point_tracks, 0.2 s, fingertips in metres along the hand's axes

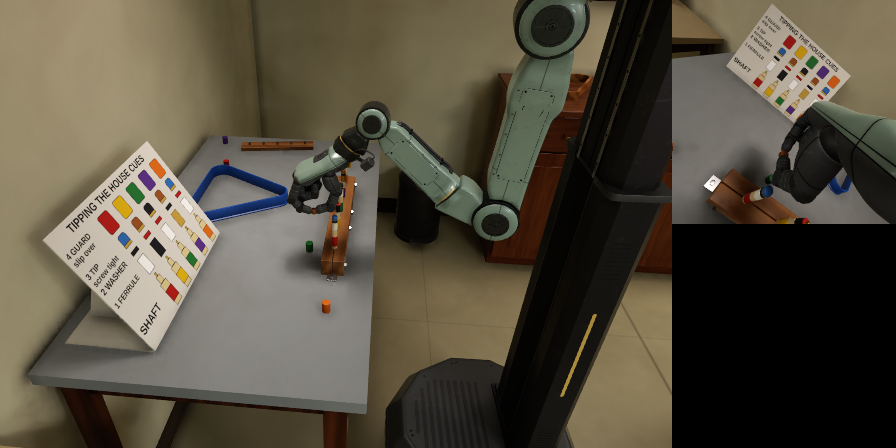R -55 -26 1164, -5 83 55, -100 -5 -2, 1, tips 22 41 128, 25 68 130, 8 54 76, -14 52 67. Base. Camera 767, 1 -83 -55
0: (313.2, 166.3, 1.098)
1: (316.3, 212.2, 1.164)
2: (307.4, 211.7, 1.164)
3 thumb: (0.022, 0.041, 0.128)
4 index: (0.025, 0.068, 0.130)
5 middle: (0.008, 0.054, 0.076)
6 ring: (-0.014, 0.052, 0.067)
base: (0.000, 0.000, 0.000)

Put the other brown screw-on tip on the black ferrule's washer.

0: (326.2, 157.2, 1.129)
1: (328.6, 202.2, 1.196)
2: (320.4, 201.9, 1.195)
3 thumb: (0.023, 0.046, 0.126)
4 index: (0.025, 0.063, 0.128)
